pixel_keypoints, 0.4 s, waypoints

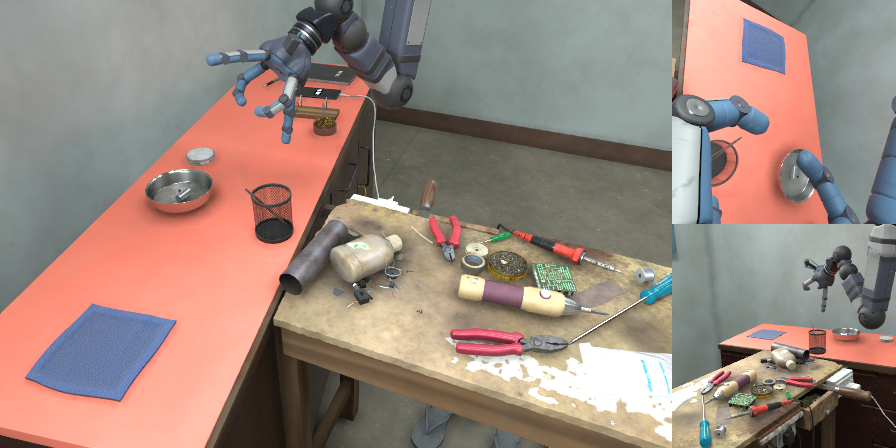R -156 -203 926, -61 79 -8, -66 -44 60, 40, tips 0 -28 133, 115 0 129, 0 28 132, -115 0 129. Base. Camera 667, 0 -81 -59

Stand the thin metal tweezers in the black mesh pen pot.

done
